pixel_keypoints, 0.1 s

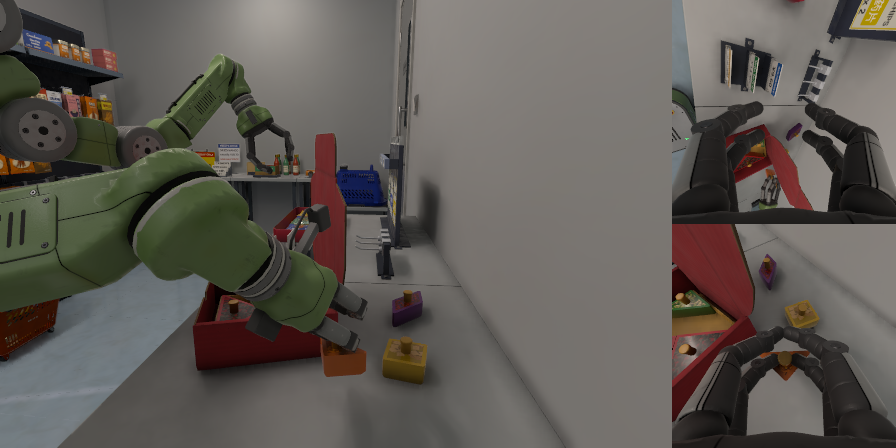R 6 121 446, 47 51 72, 78 15 -61, 0, tips 18 -6 146, 18 6 147, -18 14 147, -18 -13 147. L -147 -159 928, 51 85 9, 85 -52 6, 46, tips 18 31 146, 18 -31 146, -18 -31 146, -18 31 146. Base. Camera 1083, 1 -97 -23

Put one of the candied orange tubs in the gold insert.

R415537545467597539479603541t500503499i500495498m500493498r500506498 L417345500t500500500i500501500m500501500r500499500 B500500500
